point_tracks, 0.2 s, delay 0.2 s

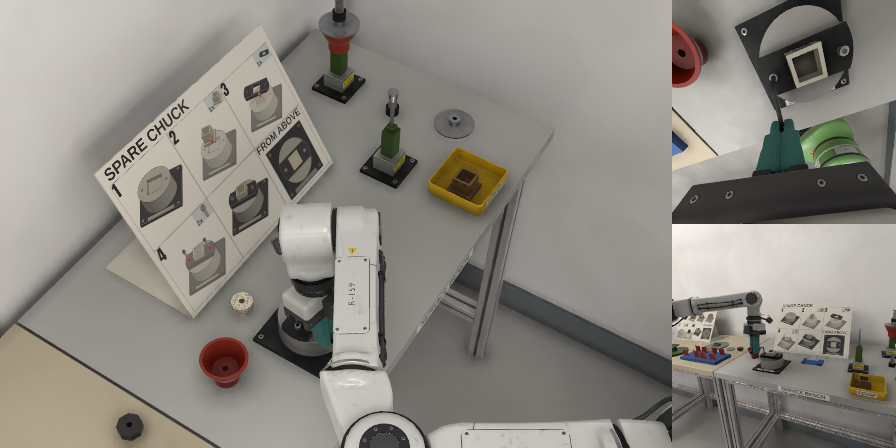R -16 167 1447, 10 70 71, 68 -57 46, 4. Base. Camera 1320, 0 -64 -77
0: (314.9, 281.5, 1.363)
1: (318.8, 338.8, 1.442)
2: (329.7, 328.9, 1.453)
base: (0.000, 0.000, 0.000)

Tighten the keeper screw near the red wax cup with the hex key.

0: (305.6, 287.3, 1.356)
1: (305.6, 344.0, 1.436)
2: (317.8, 339.2, 1.442)
